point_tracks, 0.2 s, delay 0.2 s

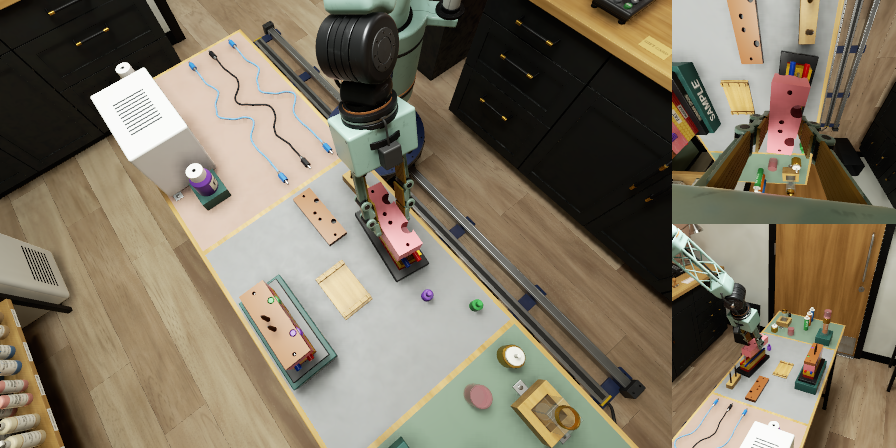R 108 -16 708, 23 65 72, 88 -46 13, 53. Base. Camera 815, -6 -37 -93
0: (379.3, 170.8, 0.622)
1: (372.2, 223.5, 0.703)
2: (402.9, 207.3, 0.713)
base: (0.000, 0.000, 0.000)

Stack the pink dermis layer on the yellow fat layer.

0: (387.2, 168.8, 0.632)
1: (381.4, 219.9, 0.715)
2: (407.5, 206.0, 0.723)
